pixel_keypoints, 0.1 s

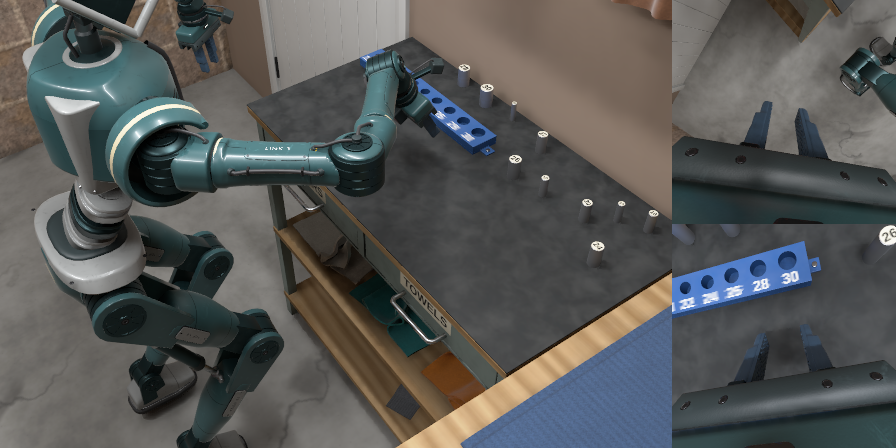R 189 -208 1599, 46 40 79, 54 58 -61, 40. L -309 -394 1860, 14 66 74, -44 71 -55, 30. Base. Camera 1884, -6 -70 -71

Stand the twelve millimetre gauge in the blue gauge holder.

R566306500 L360195500 B508500500
